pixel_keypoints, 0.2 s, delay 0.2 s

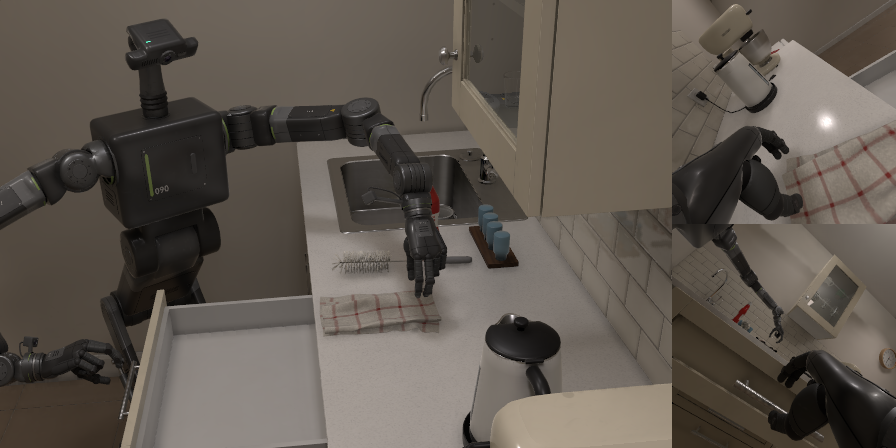R -490 319 1739, 81 49 32, 58 -75 -32, 40, tips 15 19 124, 24 74 125, 7 74 125, -10 40 66, -21 39 60. L 172 125 1698, -1 91 42, -22 -41 88, 58, tips 15 -10 125, 24 -83 125, 6 -83 126, -10 -40 66, -21 -39 59. Base. Camera 1875, -4 -89 -45

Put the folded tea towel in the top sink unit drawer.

R225655489264714492283681489t500491500i500509500m500509500l500500500 L582510500574572502585600498t500500500i500500500m500500500r500500500l500500500 B500500500
